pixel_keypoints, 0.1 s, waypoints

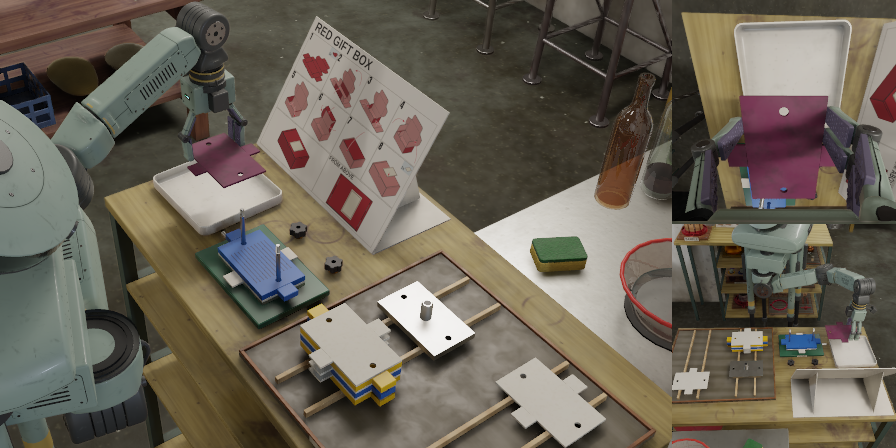R -232 -148 1683, -2 77 64, 81 -36 46, 89. Base. Camera 1126, 3 -76 -65

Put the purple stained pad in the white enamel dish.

R364297539344388539391364537 B500500500
